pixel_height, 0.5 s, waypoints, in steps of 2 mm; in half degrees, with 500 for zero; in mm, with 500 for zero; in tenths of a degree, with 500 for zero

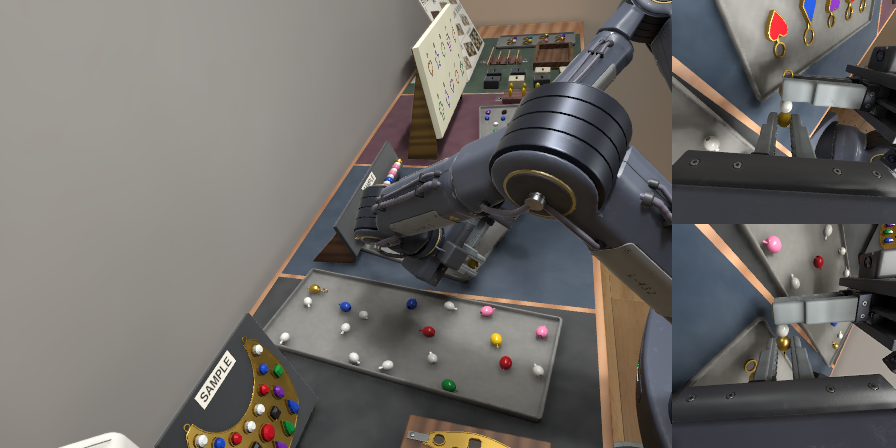R 132 547 742, -62 71 -34, -62 -71 -35, 15. L 146 547 700, 62 71 34, 62 -70 34, 15. Base. Camera 1440, -7 53 84, 99 14 0

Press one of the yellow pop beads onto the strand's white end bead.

R457249446500500500485 L472263447500500500515 B500500500
